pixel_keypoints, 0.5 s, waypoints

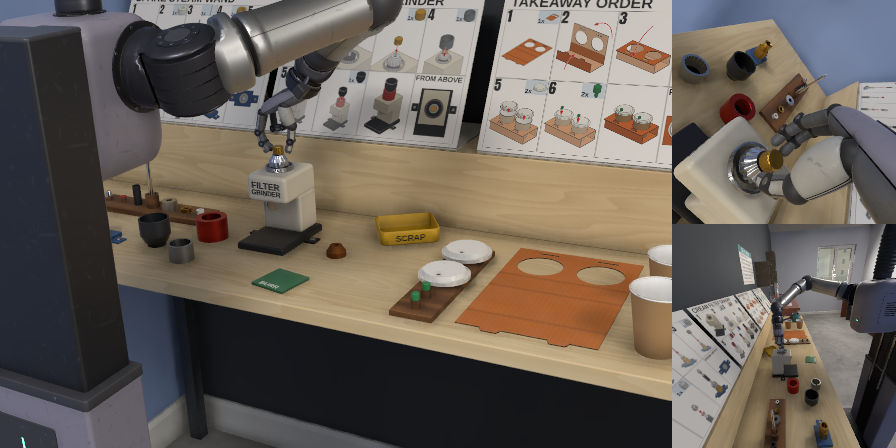R -106 -142 1614, 5 94 35, -89 -12 43, 28, tips 12 19 104, 20 60 105, 5 59 105, -8 34 55. Base. Camera 603, -5 -94 -35

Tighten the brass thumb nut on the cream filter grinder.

R437286500454381512429387488t500500500i500500500m500500500r500500501 B500500500
